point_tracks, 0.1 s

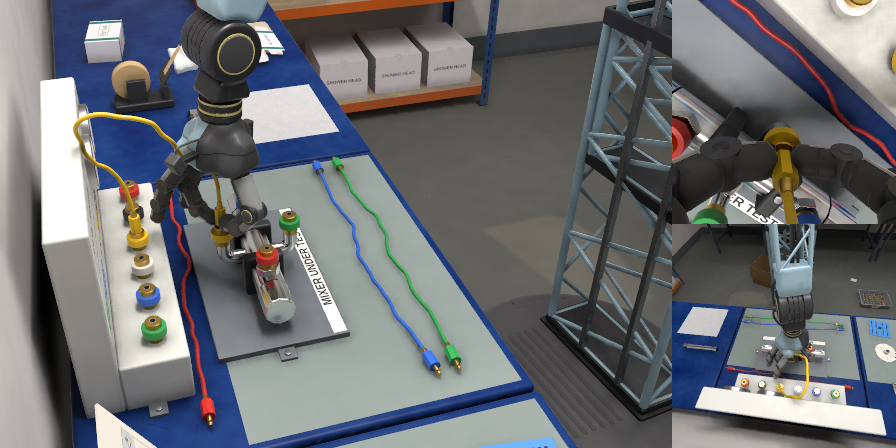R -174 3 1194, -9 86 51, -81 -36 46, 7, tips 0 -16 153, 30 95 176, 0 14 156, -30 95 176. Base. Camera 1574, 0 -82 -57
0: (218.5, 152.0, 1.132)
1: (224.4, 228.5, 1.187)
2: (210.5, 221.8, 1.200)
3: (0.000, -0.016, 0.153)
4: (0.030, 0.095, 0.176)
5: (0.000, 0.014, 0.156)
6: (-0.030, 0.095, 0.176)
base: (0.000, 0.000, 0.000)

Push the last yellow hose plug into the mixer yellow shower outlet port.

0: (218.7, 152.4, 1.135)
1: (223.0, 227.9, 1.191)
2: (212.9, 223.1, 1.200)
3: (0.000, -0.001, 0.146)
5: (0.000, -0.014, 0.139)
6: (-0.030, 0.094, 0.176)
